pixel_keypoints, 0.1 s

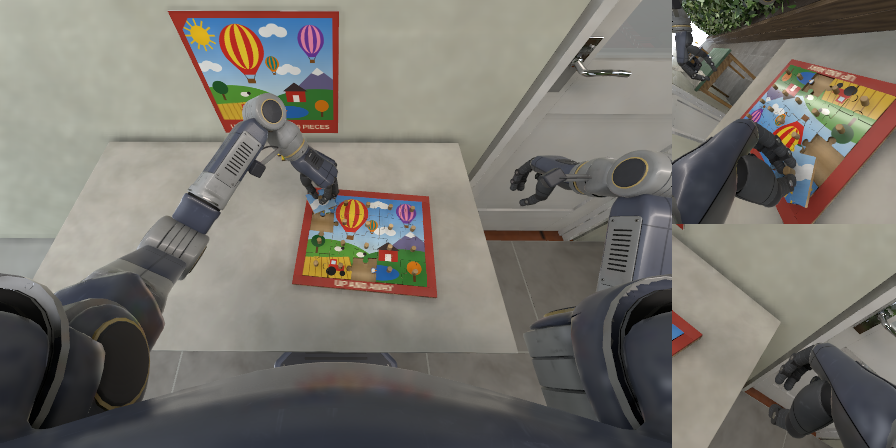R 425 -70 602, 0 47 88, 0 -88 47, 26, tips 15 27 124, 23 67 125, 6 67 125, -10 40 66, -21 39 60. L -40 -69 671, 0 46 89, -93 -33 17, 5, tips 14 -35 124, 24 -55 125, 6 -56 125, -10 -42 61, -22 -40 55. Base. Head 0 62. Camera 637, 0 -47 -88

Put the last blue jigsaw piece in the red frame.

R722399500686464503680443498t500500500m500500500r500500500l500500499 L481421488481464490487469489t500498500i499501499m500501499r500500500l500500500 B500500500
